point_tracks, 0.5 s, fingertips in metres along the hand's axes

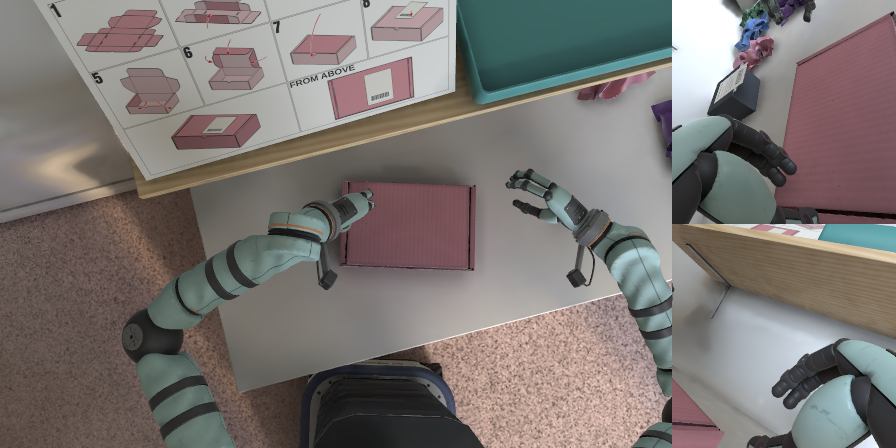R 304 -51 1076, -71 -25 66, -36 -68 -64, 35, tips 13 15 104, 18 63 105, 3 63 105. L 25 -14 1071, -1 9 100, -79 61 -6, 30, tips 13 -19 104, 17 -61 105, 4 -61 105. Base. Camera 1184, 0 -9 -100
0: (584.3, 209.3, 0.997)
1: (518.2, 204.0, 1.093)
2: (512.5, 181.0, 1.058)
3 thumb: (0.013, 0.015, 0.104)
4 index: (0.018, 0.063, 0.105)
5 middle: (0.003, 0.063, 0.105)
10: (352.6, 206.0, 0.952)
11: (338.5, 223.5, 1.069)
12: (361.8, 205.6, 1.073)
13 thumb: (0.013, -0.019, 0.104)
14 index: (0.017, -0.061, 0.105)
15 middle: (0.004, -0.061, 0.105)
base: (0.000, 0.000, 0.000)

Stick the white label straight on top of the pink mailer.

0: (573.5, 208.6, 1.018)
1: (519.9, 181.4, 1.115)
2: (519.7, 158.8, 1.074)
10: (352.4, 205.9, 0.951)
11: (338.1, 223.6, 1.069)
12: (361.9, 205.4, 1.072)
13 thumb: (0.013, -0.018, 0.104)
